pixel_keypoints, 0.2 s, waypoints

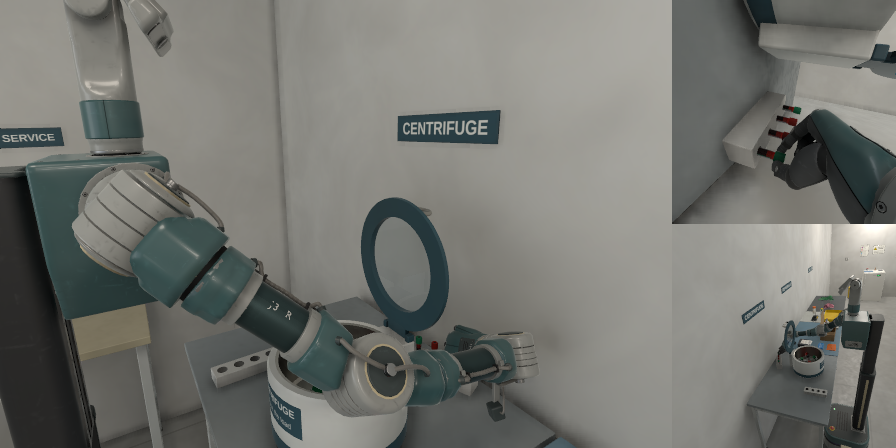R 303 305 877, 43 37 82, -86 -10 50, 3, tips 15 33 124, 16 58 126, 6 44 68, -9 40 61, -21 40 55. Base. Camera 605, -3 -97 -25

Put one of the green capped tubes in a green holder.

R622673491634684494627681490t502513496i502485494m500500496r500500497l500501497 B500500499
